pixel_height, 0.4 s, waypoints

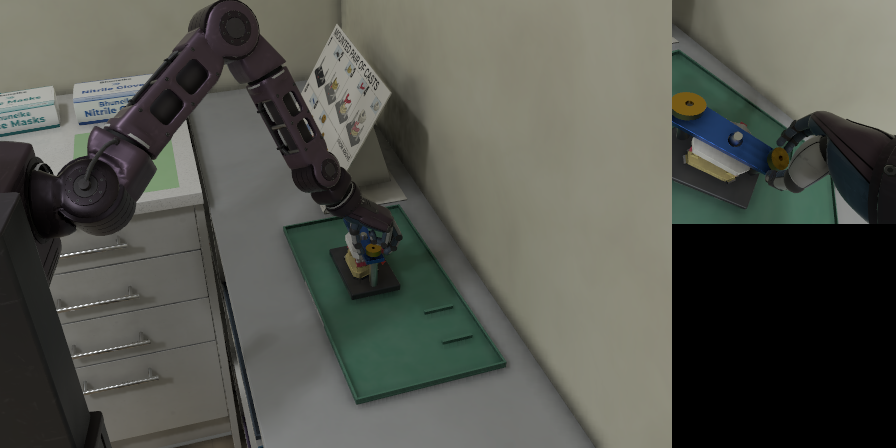R 45 798 1068, 0 100 -1, 99 0 14, 33, tips 13 16 104, 20 62 105, 5 62 105, -8 33 52, -18 33 48. Base. Camera 903, -2 57 82, 100 3 0

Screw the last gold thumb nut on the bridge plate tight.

R373247105501399501491t500505500i500496500m500495500r500500502l500500502 B500500500
